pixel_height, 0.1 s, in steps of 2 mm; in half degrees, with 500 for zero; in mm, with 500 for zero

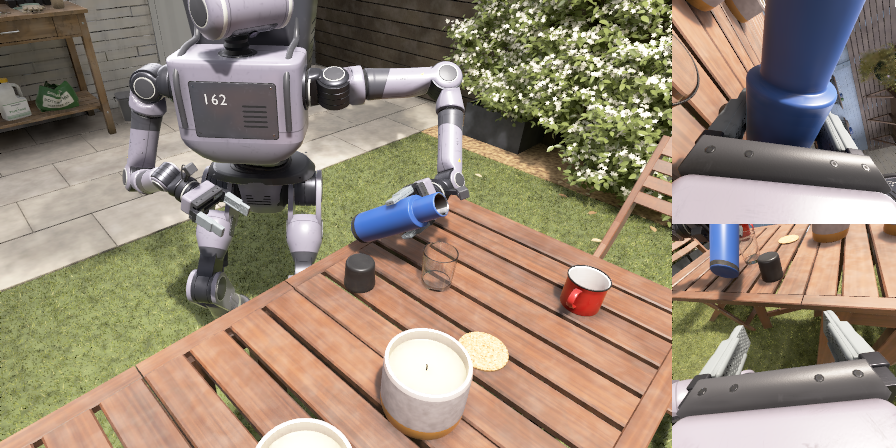R -253 625 958, 84 34 -42, -45 0 -89, 94. L 153 575 891, -68 5 -73, -46 -81 37, 76. Camera 1428, 0 55 83, 100 -1 0

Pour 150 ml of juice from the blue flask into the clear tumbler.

R231218402 L400217426502500502479
